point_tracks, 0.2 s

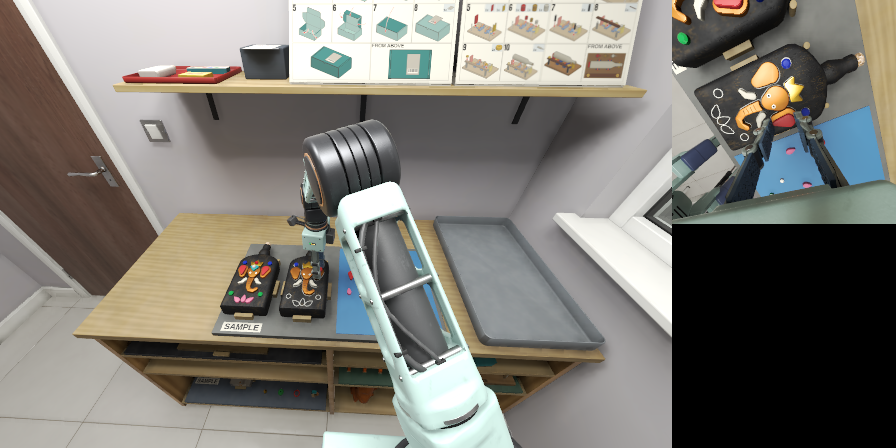R -57 142 807, -1 77 64, 19 -62 76, 37. Base. Camera 734, 0 -77 -64
0: (316.2, 239.7, 0.731)
1: (315.4, 273.4, 0.785)
2: (319.6, 260.2, 0.829)
base: (0.000, 0.000, 0.000)

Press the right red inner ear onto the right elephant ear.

0: (316.3, 241.4, 0.735)
1: (315.7, 274.1, 0.792)
2: (319.5, 262.2, 0.831)
